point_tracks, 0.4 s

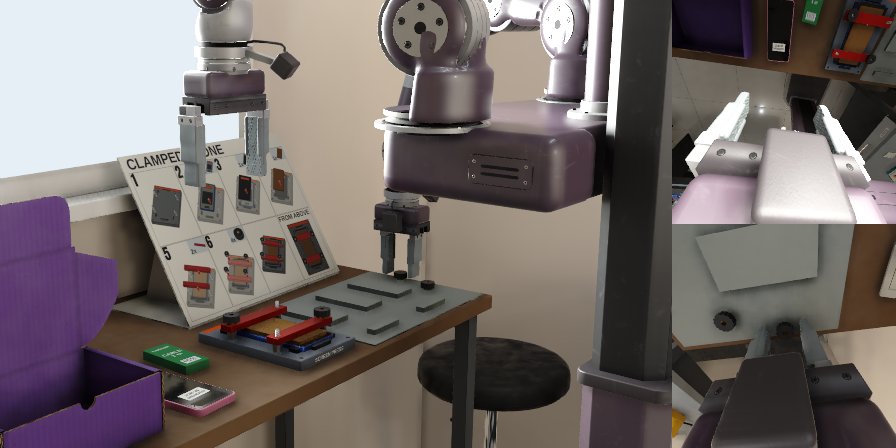R 123 84 1824, 0 98 21, -83 -12 55, 44. L -135 -66 1190, 0 98 21, 64 -16 75, 94. Base. Camera 497, 0 -98 -22
0: (401.0, 205.1, 1.799)
1: (414.7, 269.9, 1.806)
2: (385.4, 264.9, 1.842)
10: (223.5, 71.5, 1.164)
11: (257.9, 164.4, 1.233)
12: (190.8, 175.7, 1.147)
base: (0.000, 0.000, 0.000)

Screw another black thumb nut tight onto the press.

0: (400.8, 208.0, 1.800)
1: (414.3, 272.8, 1.807)
2: (385.1, 267.7, 1.843)
10: (223.4, 71.5, 1.164)
11: (257.9, 164.4, 1.232)
12: (190.8, 175.8, 1.147)
